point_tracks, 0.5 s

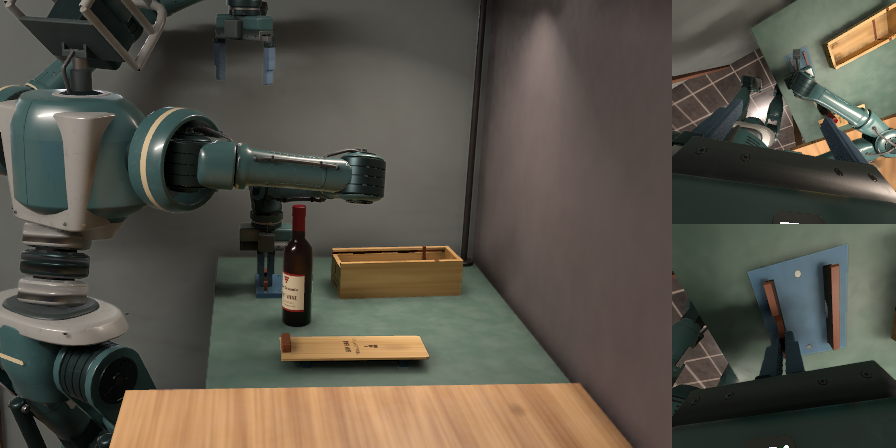R -150 120 1845, -4 96 27, 99 1 11, 6. L -187 -301 1758, -3 96 27, 85 17 -50, 110. Base. Camera 1486, 3 -96 -27
0: (265.5, 225.2, 1.813)
1: (258.4, 279.3, 1.844)
2: (270.7, 279.3, 1.847)
10: (243.4, 14.5, 1.725)
11: (269.0, 77.9, 1.725)
12: (218.2, 72.5, 1.790)
base: (0.000, 0.000, 0.000)

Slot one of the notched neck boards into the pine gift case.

0: (269.7, 206.0, 1.804)
1: (264.7, 260.7, 1.835)
2: (274.3, 260.6, 1.837)
10: (243.3, 14.4, 1.725)
11: (268.9, 77.8, 1.725)
12: (218.1, 72.5, 1.790)
